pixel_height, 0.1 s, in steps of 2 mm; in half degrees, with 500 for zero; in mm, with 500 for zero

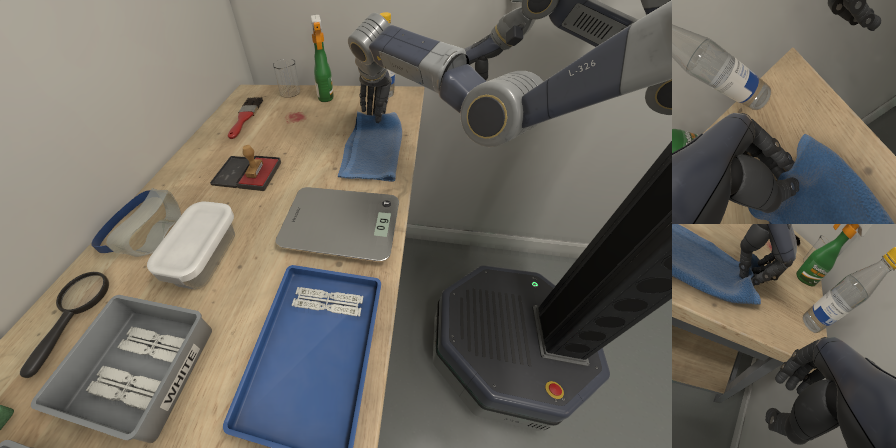R 291 414 800, 0 100 0, -88 0 47, 30, tips 15 24 124, 21 70 126, 4 69 125, -13 70 122, -28 72 109. L 72 437 772, -7 100 -5, -24 -7 -97, 2, tips 14 -32 125, 21 -50 125, 3 -49 126, -12 -47 121, -28 -49 109. Camera 1332, -7 74 67, 99 10 0

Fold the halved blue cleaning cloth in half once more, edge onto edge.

R462093459500500500501t500500500l500500500 L378105467501500500498t502481493i499510496m501507497r500499500l500500500
